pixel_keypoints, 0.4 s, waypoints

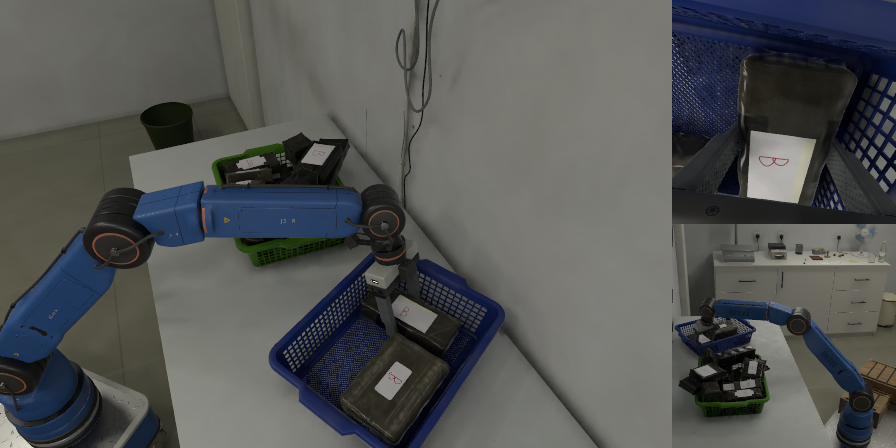R 151 202 1051, 24 82 51, 60 -54 59, 90. Camera 886, -1 -74 -67

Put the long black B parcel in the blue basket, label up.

R557573502553663498580611504
